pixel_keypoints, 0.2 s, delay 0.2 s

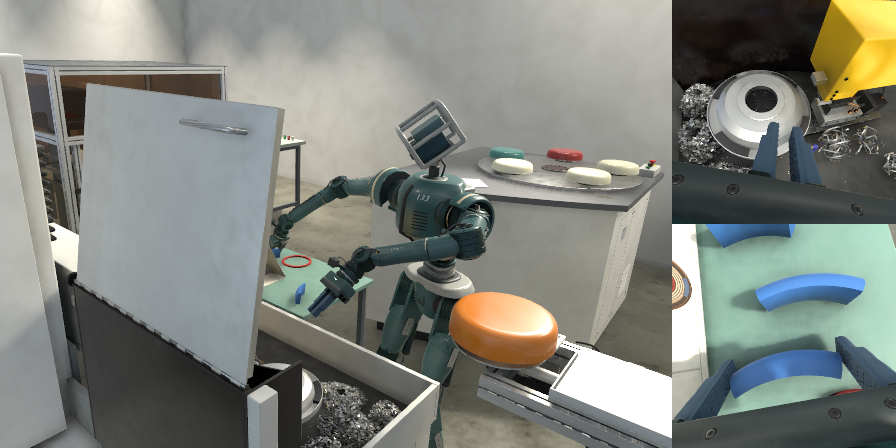R -312 144 2437, -41 73 55, 61 -23 76, 110. L -62 247 1458, -70 70 -16, -45 -25 86, 13. Base. Camera 1747, 3 -95 -32

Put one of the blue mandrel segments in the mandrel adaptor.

R443517500427547506440540494 L506583500 B500500500
